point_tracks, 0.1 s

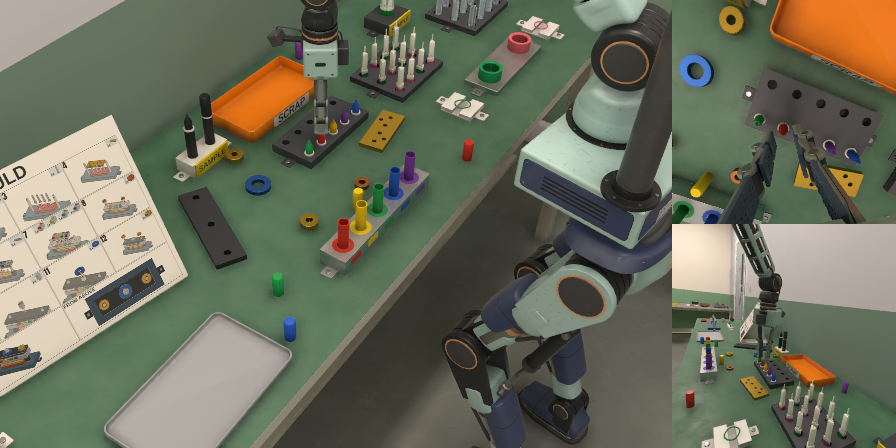R -29 -202 1592, 0 72 69, -3 -69 72, 25. Base. Camera 1051, 1 -71 -70
0: (319.4, 64.1, 1.509)
1: (320.2, 124.7, 1.576)
2: (319.9, 110.5, 1.609)
base: (0.000, 0.000, 0.000)

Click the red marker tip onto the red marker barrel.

0: (319.7, 75.1, 1.524)
1: (320.2, 134.3, 1.592)
2: (319.7, 119.9, 1.624)
